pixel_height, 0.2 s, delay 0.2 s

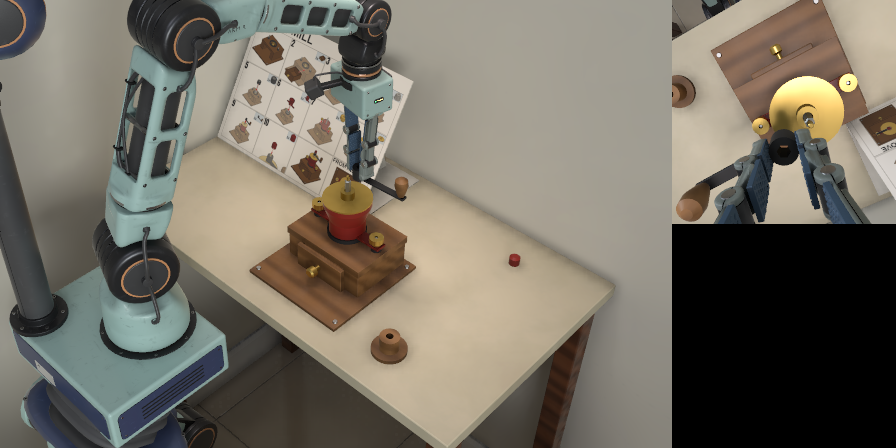R 45 988 1294, 1 100 -1, -56 1 83, 24. Base. Camera 1240, 0 66 75, 100 0 0

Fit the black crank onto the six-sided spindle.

R348156248500505501476
